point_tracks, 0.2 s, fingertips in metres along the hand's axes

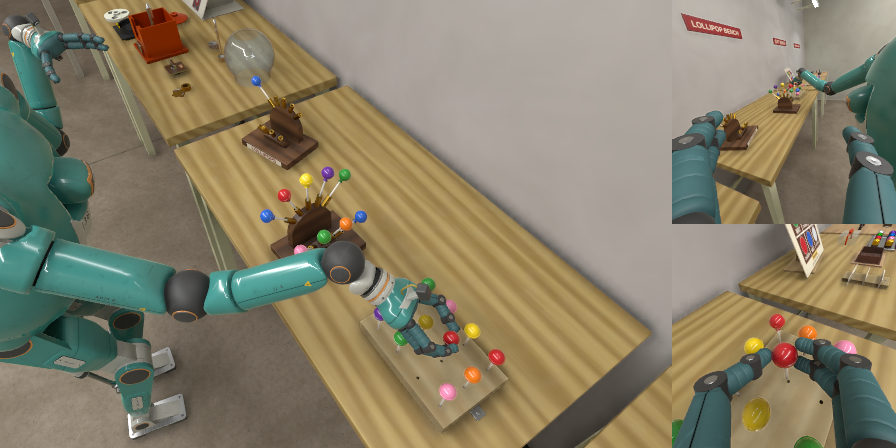R 198 198 787, 79 57 20, -38 72 -58, 23, tips 0 -21 145, 12 20 146, -12 17 147. L -641 -408 1118, 84 45 -30, -54 74 -40, 126, tips 0 75 145, 12 -74 147, -12 -74 147. Base. Camera 1690, 0 -66 -76
0: (395.4, 298.9, 0.763)
1: (450.8, 325.5, 0.799)
2: (445.1, 346.7, 0.774)
3 thumb: (0.000, -0.021, 0.145)
4 index: (0.012, 0.020, 0.146)
5 middle: (-0.012, 0.017, 0.147)
10: (46.4, 43.2, 1.154)
11: (54.2, 77.1, 1.088)
12: (99.6, 42.5, 1.147)
13 thumb: (0.000, 0.075, 0.145)
14 index: (0.012, -0.074, 0.147)
15 middle: (-0.012, -0.074, 0.147)
base: (0.000, 0.000, 0.000)

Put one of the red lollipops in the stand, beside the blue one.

0: (393.1, 279.1, 0.735)
1: (450.1, 308.0, 0.770)
2: (446.4, 324.4, 0.751)
3 thumb: (0.000, -0.010, 0.142)
4 index: (0.012, 0.013, 0.144)
5 middle: (-0.012, 0.012, 0.145)
